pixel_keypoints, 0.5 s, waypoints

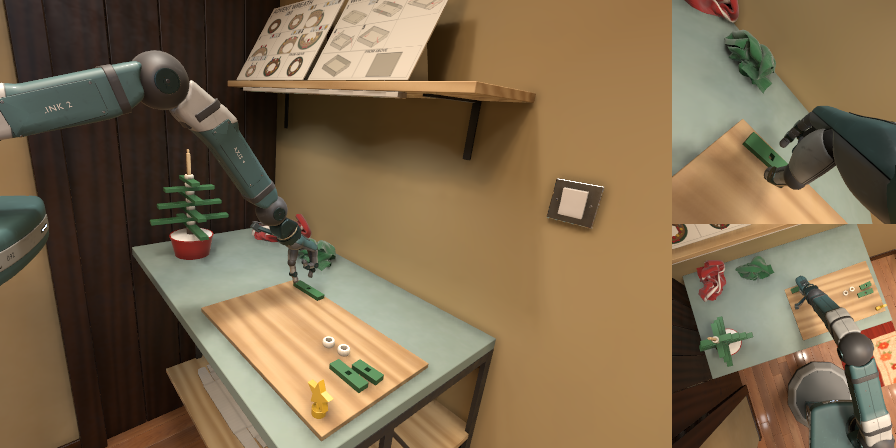R -91 144 1024, -3 96 27, 71 -16 68, 23, tips 15 20 124, 15 73 125, 6 43 74. Base. Camera 520, 8 -95 -30

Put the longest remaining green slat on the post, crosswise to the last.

R472532518466594518477588517t500500500i500500500m500500500 B500500500
